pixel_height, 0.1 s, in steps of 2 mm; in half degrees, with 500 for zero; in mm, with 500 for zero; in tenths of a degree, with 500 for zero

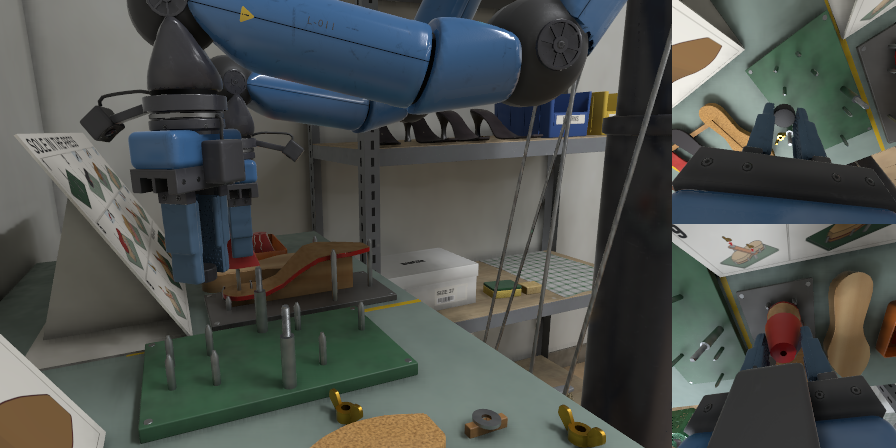R -146 164 633, 0 100 0, -37 0 93, 42. L -130 123 404, 0 100 0, 39 0 92, 26. Base. Camera 1083, -1 21 98, 100 3 0

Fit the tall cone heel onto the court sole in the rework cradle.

R239246457500500500488 L201263480500500500474
